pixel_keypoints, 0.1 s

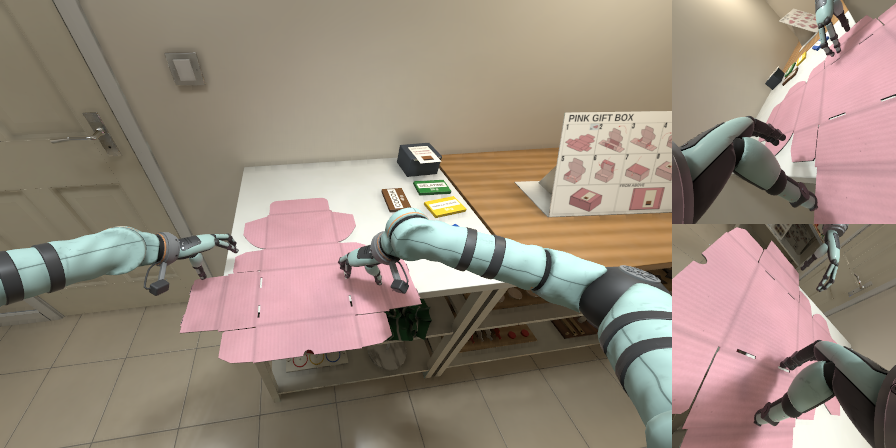R 62 122 629, 15 64 75, -92 -19 34, 67, tips 13 2 106, 17 77 107, 4 85 105. L -274 88 636, 12 58 81, -66 65 -37, 77, tips 13 5 105, 18 -84 106, 3 -87 105. Base. Head -8 38. Camera 1411, 1 -73 -68

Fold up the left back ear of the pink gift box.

R506547462534593474493585467t500495499i500505498m500496500 L349509505371565522400524494t500493501i500504501m500505500
